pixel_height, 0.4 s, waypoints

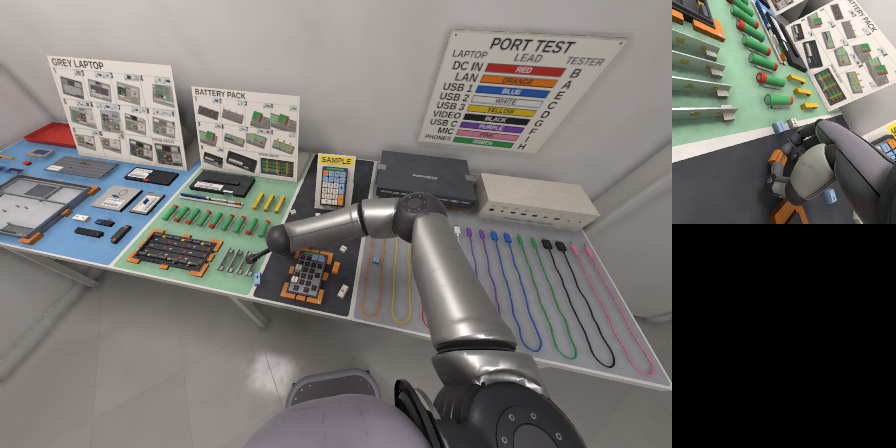R -163 598 373, -1 100 0, -28 0 96, 6, tips 15 25 90, 15 51 91, 5 37 60, -8 34 53. Base. Head -8 52. Camera 608, 0 79 61, 100 0 0

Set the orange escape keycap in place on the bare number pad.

R290245045501440500494t501503499i501497499m500500496r500501498 B500500500
